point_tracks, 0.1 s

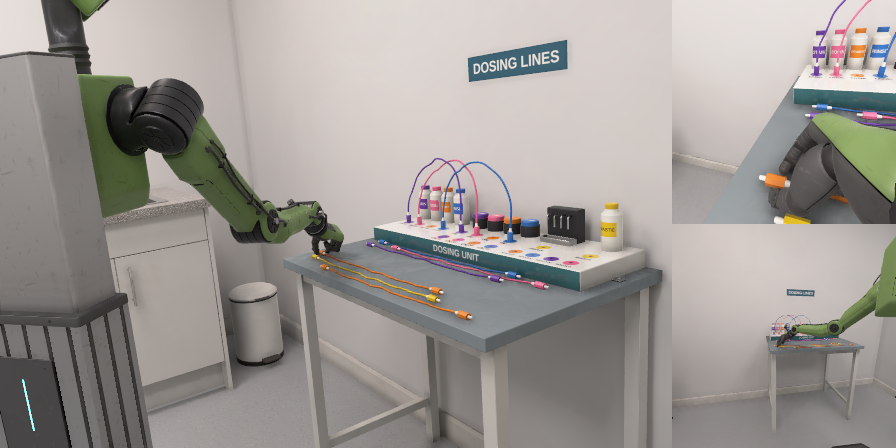R -40 81 1695, -22 71 67, 85 -20 49, 11, tips 16 29 124, 15 65 125, 6 44 74, -10 40 66. Base. Camera 1220, -9 -98 -19
0: (330.3, 221.5, 1.615)
1: (317.4, 251.1, 1.687)
2: (326.2, 248.9, 1.702)
3: (0.016, 0.029, 0.124)
4: (0.015, 0.065, 0.125)
5: (0.006, 0.044, 0.074)
6: (-0.010, 0.040, 0.066)
base: (0.000, 0.000, 0.000)

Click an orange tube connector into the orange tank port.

0: (330.4, 221.8, 1.615)
1: (318.2, 251.3, 1.688)
2: (325.7, 249.4, 1.701)
3: (0.015, 0.032, 0.124)
4: (0.015, 0.061, 0.125)
